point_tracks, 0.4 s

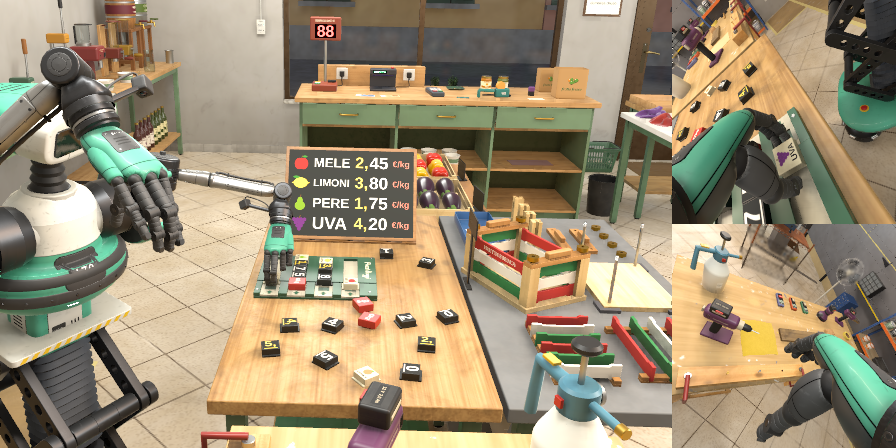R -254 6 875, -2 94 35, 82 21 -54, 96, tips 15 -12 123, 21 106 124, 4 106 125, -13 107 122, -28 104 102. L -170 137 1769, -3 94 35, 2 -34 94, 49, tips 15 -15 124, 24 -79 125, 6 -79 125, -10 -40 65, -22 -40 59. Base. Camera 775, 2 -94 -35
0: (135.5, 138.6, 0.833)
1: (115.4, 218.1, 0.906)
2: (173.3, 237.2, 0.844)
3: (0.015, -0.012, 0.123)
4: (0.021, 0.106, 0.124)
5: (0.004, 0.106, 0.125)
6: (-0.013, 0.107, 0.122)
7: (-0.028, 0.104, 0.102)
10: (271.6, 232.4, 1.728)
11: (273.1, 268.8, 1.801)
12: (270.2, 279.6, 1.737)
13: (0.015, -0.015, 0.124)
14: (0.024, -0.079, 0.125)
15: (0.006, -0.079, 0.125)
16: (-0.010, -0.040, 0.065)
17: (-0.022, -0.040, 0.059)
base: (0.000, 0.000, 0.000)

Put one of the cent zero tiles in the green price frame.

0: (135.5, 138.7, 0.833)
1: (115.5, 218.3, 0.906)
2: (173.4, 237.4, 0.844)
10: (275.5, 220.3, 1.712)
11: (275.2, 257.5, 1.786)
12: (274.5, 268.0, 1.720)
13: (0.015, -0.014, 0.124)
14: (0.024, -0.080, 0.125)
15: (0.006, -0.080, 0.125)
16: (-0.010, -0.040, 0.066)
